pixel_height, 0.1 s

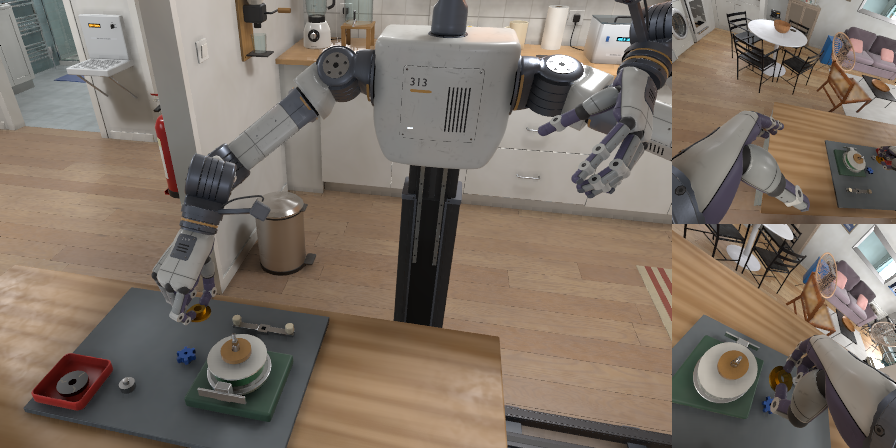R -235 553 598, -1 100 -1, -39 -2 -92, 9, tips 18 30 107, 18 63 108, 6 45 63, -10 43 56, -22 41 51. L 305 277 609, -74 67 6, -8 -18 98, 96, tips 15 12 123, 21 -106 124, 4 -106 125, -13 -107 122, -28 -104 102. Base. Camera 702, -1 54 84, 100 1 0

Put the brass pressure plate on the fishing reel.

R222324145500500499491t501508496i501491496m500500500r500499500l501499501 L563151425500500500500 B500500500
